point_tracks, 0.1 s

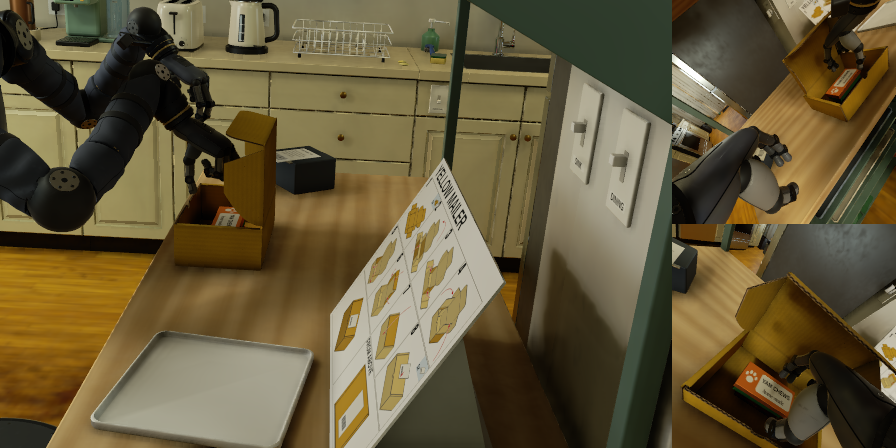R -225 -66 1429, -4 93 36, 100 4 1, 59, tips 15 10 124, 24 84 125, 6 84 125, -10 40 66, -22 40 59. L -318 -231 1694, 2 95 32, -93 -10 35, 29, tips 15 -25 124, 24 -68 125, 6 -69 125, -10 -40 66, -21 -39 60. Base. Camera 1425, 5 -93 -35
0: (211.7, 122.8, 1.386)
1: (191.1, 186.0, 1.428)
2: (234.0, 187.9, 1.429)
3: (0.015, 0.010, 0.124)
4: (0.024, 0.084, 0.125)
5: (0.006, 0.084, 0.125)
6: (-0.010, 0.040, 0.066)
7: (-0.022, 0.040, 0.059)
10: (184.3, 60.6, 1.655)
11: (179.0, 116.0, 1.703)
12: (198.7, 117.2, 1.686)
13: (0.015, -0.025, 0.124)
14: (0.024, -0.068, 0.125)
15: (0.006, -0.069, 0.125)
16: (-0.010, -0.040, 0.066)
17: (-0.021, -0.039, 0.060)
base: (0.000, 0.000, 0.000)

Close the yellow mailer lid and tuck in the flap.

0: (191.5, 117.5, 1.342)
1: (171.6, 183.7, 1.382)
2: (216.4, 183.8, 1.388)
3: (0.015, 0.009, 0.124)
4: (0.023, 0.083, 0.126)
5: (0.006, 0.083, 0.125)
7: (-0.021, 0.039, 0.060)
10: (198.7, 60.9, 1.627)
11: (190.5, 116.6, 1.675)
12: (210.3, 119.0, 1.657)
13: (0.015, -0.024, 0.124)
base: (0.000, 0.000, -0.001)
